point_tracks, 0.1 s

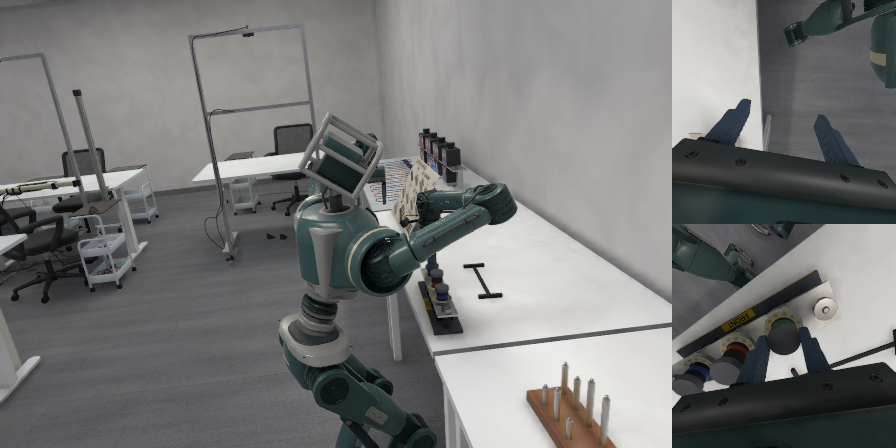R 304 126 1520, 11 94 32, 29 -33 90, 38. L 126 -79 1711, 10 94 31, -99 5 16, 80. Base. Camera 747, -11 -94 -32
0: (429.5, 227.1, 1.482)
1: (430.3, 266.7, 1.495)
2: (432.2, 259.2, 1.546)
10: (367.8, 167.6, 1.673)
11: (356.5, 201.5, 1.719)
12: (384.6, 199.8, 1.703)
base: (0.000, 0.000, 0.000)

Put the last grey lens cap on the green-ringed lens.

0: (429.5, 228.1, 1.483)
1: (431.0, 265.1, 1.512)
2: (431.7, 262.4, 1.531)
